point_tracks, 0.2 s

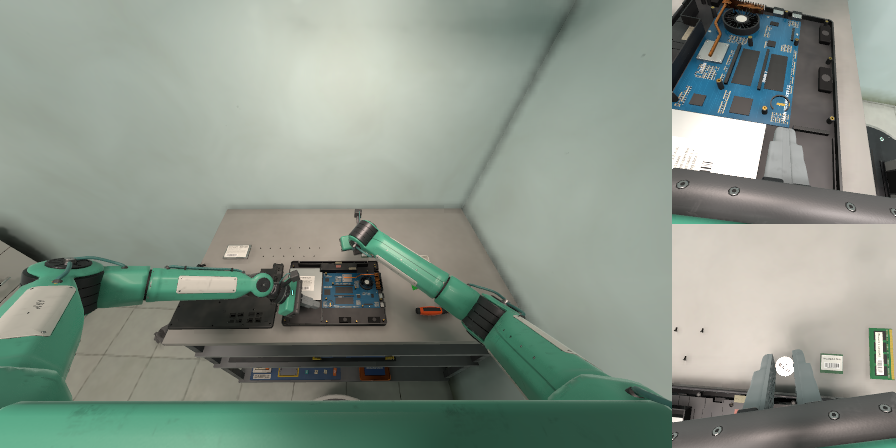R 61 86 878, -11 25 96, 98 -16 15, 19. L -69 272 754, 75 45 48, 1 72 -69, 0. Base. Head 0 46. Camera 759, 0 -69 -72
0: (356.8, 239.4, 0.763)
1: (345.9, 245.9, 0.875)
2: (355.4, 244.1, 0.881)
10: (283.5, 293.1, 0.696)
11: (314.2, 306.8, 0.747)
12: (314.5, 301.0, 0.760)
base: (0.000, 0.000, 0.000)
head: (-0.002, 0.801)

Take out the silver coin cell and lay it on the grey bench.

0: (357.9, 234.9, 0.803)
1: (349.3, 240.4, 0.919)
2: (358.2, 239.7, 0.921)
10: (283.6, 293.6, 0.698)
11: (314.0, 307.3, 0.748)
12: (314.4, 301.5, 0.762)
